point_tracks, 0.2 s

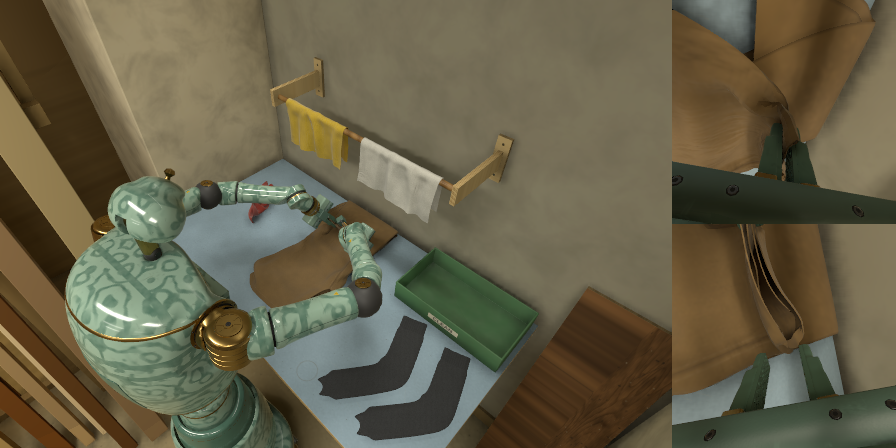R 99 67 1414, 22 14 97, 57 -82 -1, 34. L -7 -5 1499, 61 42 67, 57 -82 -1, 6. Base. Camera 1158, -2 -71 -70
0: (357.5, 238.8, 1.298)
1: (358.6, 248.4, 1.414)
2: (367.4, 235.9, 1.413)
10: (312.4, 207.5, 1.418)
11: (335.2, 218.9, 1.498)
12: (331.2, 224.6, 1.499)
base: (0.000, 0.000, 0.000)

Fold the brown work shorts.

0: (356.2, 237.3, 1.265)
1: (357.0, 248.0, 1.382)
2: (366.8, 233.8, 1.381)
10: (312.3, 207.5, 1.417)
11: (335.0, 219.0, 1.498)
12: (331.4, 224.3, 1.498)
